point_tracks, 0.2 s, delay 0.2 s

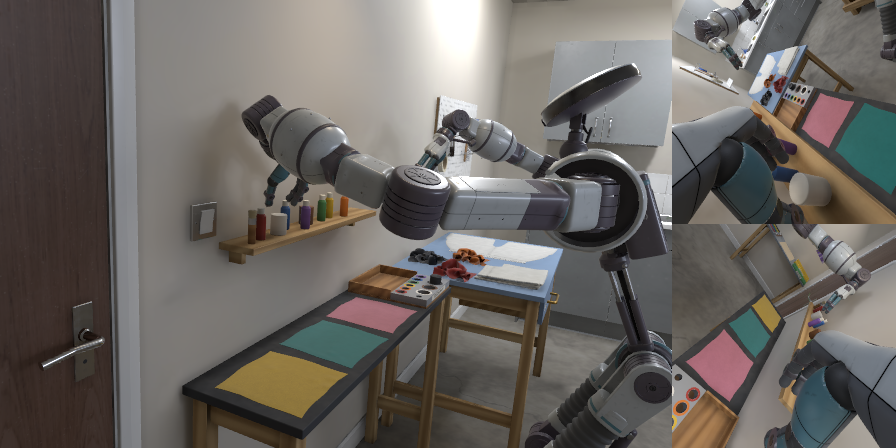R 324 -177 1915, -43 83 36, -46 14 -87, 58, tips 21 18 153, 30 97 154, 6 97 154. L -145 -67 1372, -33 83 46, -72 10 -69, 58, tips 21 -19 153, 30 -97 154, 6 -97 154. Base. Camera 1437, 6 -98 -19
0: (437.3, 147.6, 1.871)
1: (424.6, 175.2, 1.949)
2: (418.0, 176.5, 1.880)
3: (0.021, 0.018, 0.153)
4: (0.030, 0.097, 0.154)
5: (0.006, 0.097, 0.154)
10: (294.1, 158.8, 1.317)
11: (269.3, 199.1, 1.345)
12: (292.2, 197.3, 1.399)
13: (0.021, -0.019, 0.153)
14: (0.030, -0.097, 0.154)
15: (0.006, -0.097, 0.154)
base: (0.000, 0.000, 0.000)

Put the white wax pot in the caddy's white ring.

0: (437.2, 147.7, 1.871)
1: (424.6, 175.2, 1.949)
2: (417.9, 176.5, 1.880)
4: (0.030, 0.098, 0.154)
10: (293.9, 163.5, 1.325)
11: (269.4, 203.5, 1.353)
12: (292.0, 201.5, 1.406)
13: (0.022, -0.019, 0.153)
15: (0.006, -0.097, 0.155)
